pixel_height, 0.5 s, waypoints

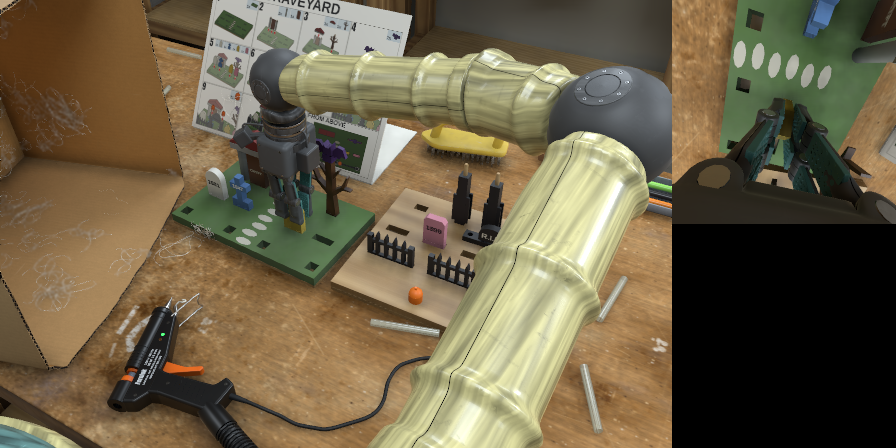R -99 715 862, 0 100 0, 56 0 83, 11. Base. Camera 782, -3 66 75, 100 4 0

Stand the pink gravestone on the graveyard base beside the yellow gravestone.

R293206067500500500515 B500500500
